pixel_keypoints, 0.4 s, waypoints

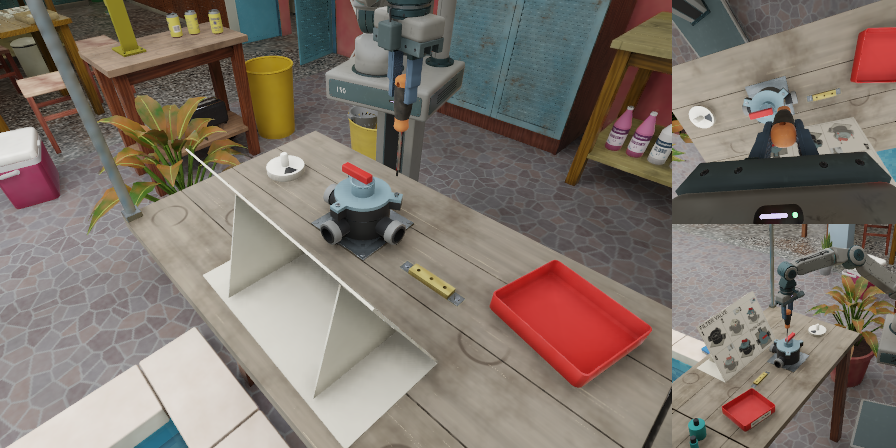R 112 -221 674, 3 76 65, 54 53 -65, 30. Camera 581, -3 -76 -65

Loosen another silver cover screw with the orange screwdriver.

R557175483556289483550302488
